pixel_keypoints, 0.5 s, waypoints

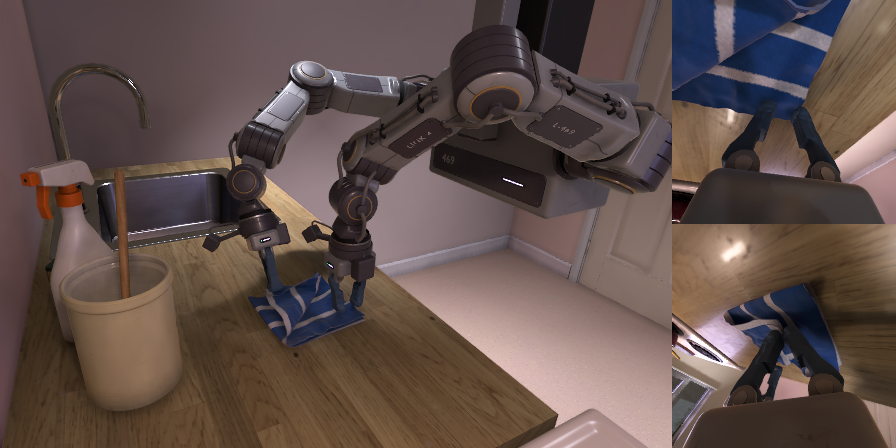R -106 103 755, 26 97 1, -29 7 96, 1. L 20 128 734, -3 92 39, 83 -20 53, 18. Base. Camera 440, 3 -92 -39

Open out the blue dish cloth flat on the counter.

R420487499439588503437587496 L514532512520621511501632511 B500500500
